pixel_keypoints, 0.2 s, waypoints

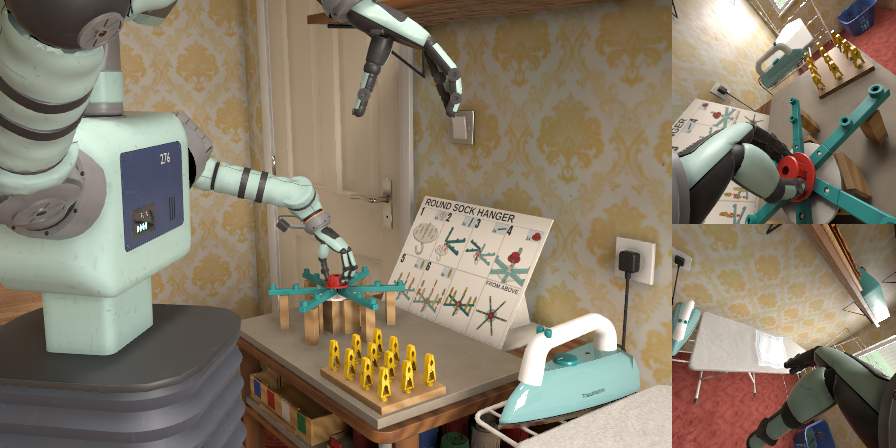R 74 -126 748, 3 98 20, 98 1 -20, 81, tips 13 -10 103, 18 89 104, 3 90 105. L 0 120 1553, 2 98 21, -88 -9 47, 26, tips 14 -18 104, 18 -56 105, 4 -58 105. Base. Camera 567, -3 -98 -20

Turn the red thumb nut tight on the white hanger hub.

R566151502522325502613322502 L497500502497575504500581498t498485496i499511497m500506498 B500500500
